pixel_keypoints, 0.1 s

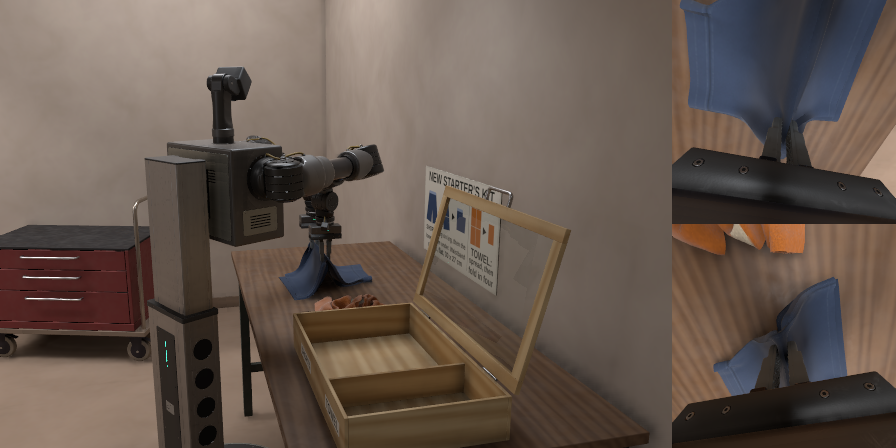R -39 121 2184, 0 98 21, -97 5 -23, 12. L -83 82 2365, 0 98 21, -97 5 -23, 8. Base. Camera 717, -1 -98 -22

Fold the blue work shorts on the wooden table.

R488499500492548499486548500 L477484500475529500480530499 B500500500
